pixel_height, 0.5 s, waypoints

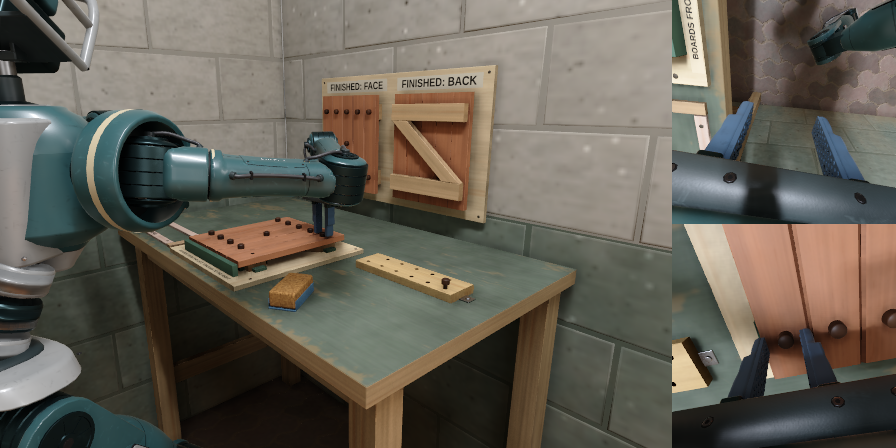R -33 299 1071, 0 100 -1, -65 0 76, 32. L -509 246 1009, 0 100 1, -83 0 -55, 61. Base. Camera 361, 0 26 97, 100 1 0

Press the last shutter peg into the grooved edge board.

R378238079500500500500 L117215115
